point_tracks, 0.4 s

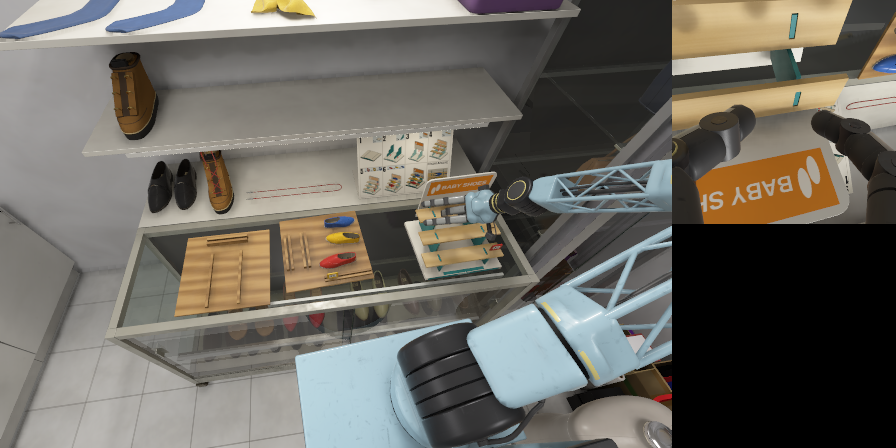R 406 -34 1060, -32 13 94, -95 1 -32, 45, tips 0 -35 176, 30 122 159, 0 33 178, -30 124 157. Base. Head -12 53. Camera 1960, 0 -60 -80
0: (480.7, 206.7, 0.948)
1: (461.7, 213.0, 1.071)
2: (446.1, 212.9, 1.050)
3: (0.000, -0.035, 0.176)
4: (0.030, 0.122, 0.159)
5: (0.000, 0.033, 0.178)
6: (-0.030, 0.124, 0.157)
base: (0.000, 0.000, 0.000)
head: (-0.205, 0.930)

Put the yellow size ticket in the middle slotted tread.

0: (451.3, 221.0, 0.951)
1: (435.4, 226.1, 1.074)
2: (419.4, 226.3, 1.052)
4: (0.030, 0.126, 0.156)
6: (-0.030, 0.124, 0.158)
